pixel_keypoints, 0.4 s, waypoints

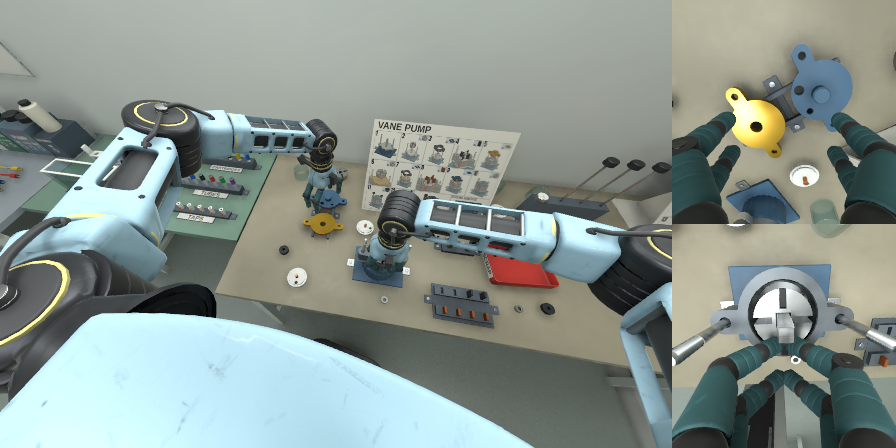R 124 104 586, 4 54 84, 98 13 -13, 0, tips 19 -7 130, 19 9 131, -19 5 130, -19 -5 130. L -39 -87 726, 0 55 84, 63 -65 42, 88, tips 19 52 131, 19 -52 131, -19 -53 131, -19 53 131. Base. Head 21 57. Camera 1442, 0 -55 -84

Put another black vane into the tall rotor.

R553526509540557507551559506t500515493i500476486m500479488r500521488 L485417500497445497477472503t500500500i500501500m500500500r500501500 B500500500
